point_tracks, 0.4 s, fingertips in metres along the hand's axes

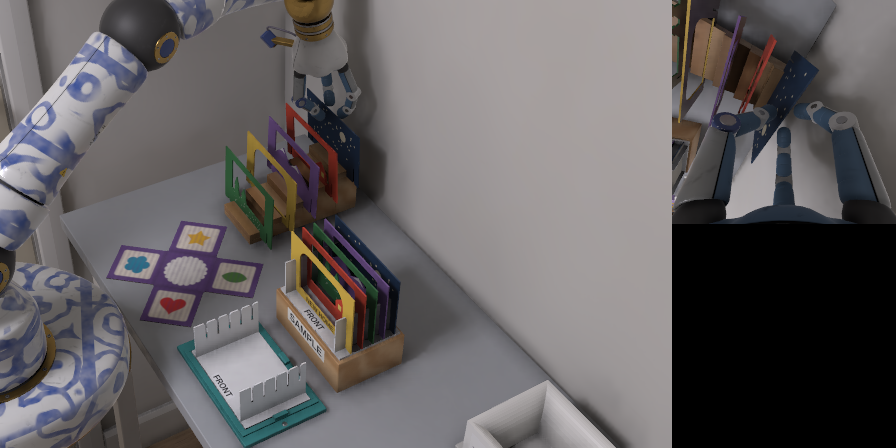R -10 -188 1663, 14 69 71, 84 -46 28, 25, tips 0 -18 147, 19 11 147, -19 11 147. Base. Camera 1888, 4 -76 -65
0: (316.9, 45.1, 1.578)
1: (316.6, 112.0, 1.657)
2: (340.2, 100.1, 1.669)
3 thumb: (0.000, -0.018, 0.147)
4 index: (0.019, 0.011, 0.147)
5 middle: (-0.019, 0.011, 0.147)
base: (0.000, 0.000, 0.000)

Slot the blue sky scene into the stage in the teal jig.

0: (317.0, 46.5, 1.579)
1: (321.1, 111.1, 1.660)
2: (336.1, 103.5, 1.668)
3 thumb: (0.000, -0.009, 0.147)
4 index: (0.011, 0.006, 0.147)
5 middle: (-0.011, 0.006, 0.147)
